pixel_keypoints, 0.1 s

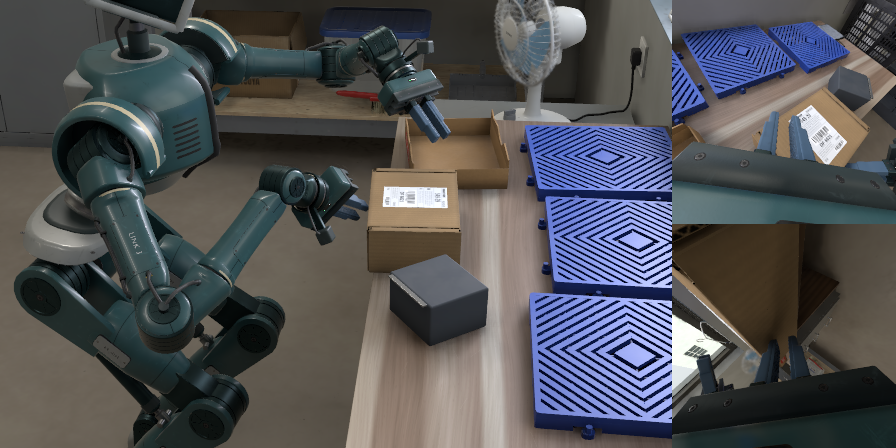R 38 -26 1832, 61 19 77, -65 68 35, 14. L 186 -166 1846, 51 81 -29, -79 31 -53, 16. Base. Camera 948, -2 -87 -50

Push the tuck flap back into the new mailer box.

R492457499539468499527487499 L566288500 B500500500
